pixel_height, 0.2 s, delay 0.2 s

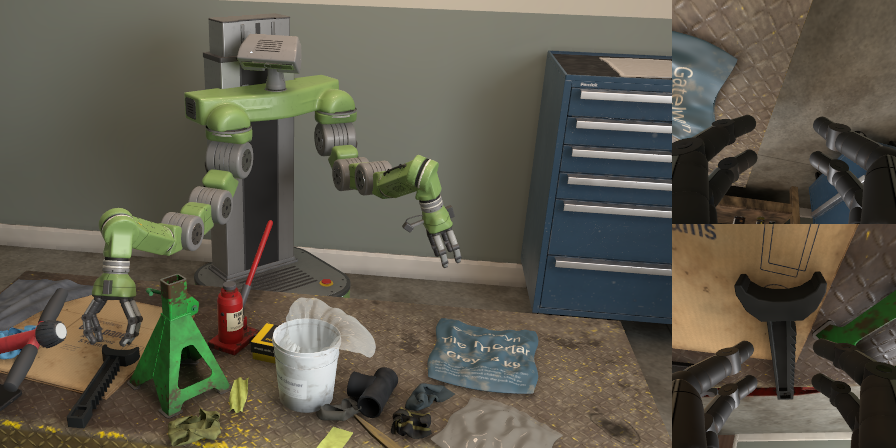R -491 917 1503, -4 91 -41, 99 0 -10, 53, tips 18 -35 147, 18 35 147, -18 35 147, -18 -35 147. L 320 852 1857, 34 94 6, -17 0 99, 51, tips 18 34 147, 18 -34 147, -18 -34 147, -18 34 147. Camera 1008, 1 38 92, 100 -2 0

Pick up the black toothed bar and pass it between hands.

R110345074501500500501t500500501i500500500m500500500r500500500 L446254156500500500501t500500500i500500500m500500500r500500500
